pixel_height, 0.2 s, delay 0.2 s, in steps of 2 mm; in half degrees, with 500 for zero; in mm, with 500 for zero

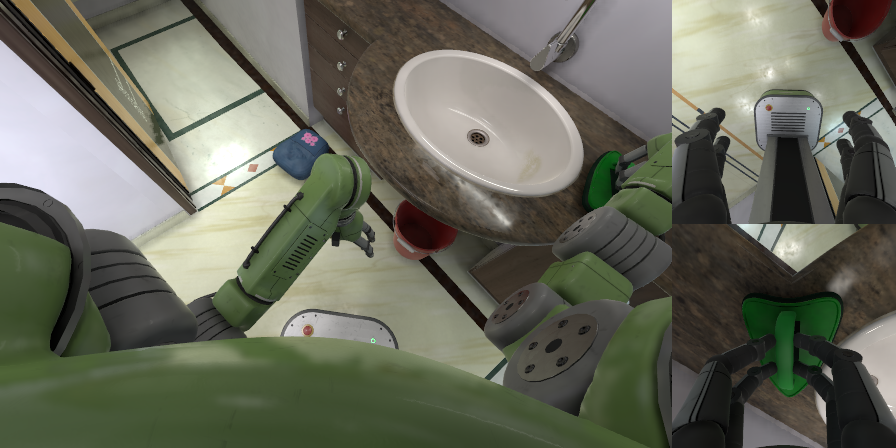R 637 531 327, 17 99 1, -94 16 29, 16, tips 19 -15 146, 18 17 146, -18 16 146, -18 -15 146. L 4 619 227, 0 100 0, 99 0 -14, 126, tips 18 74 147, 18 -74 147, -18 -74 147, -18 74 147. Camera 1442, 0 92 40, 100 0 0

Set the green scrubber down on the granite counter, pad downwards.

R630185448501500499485t500518492i500471486m500471484r500527487 L337240412500500500500
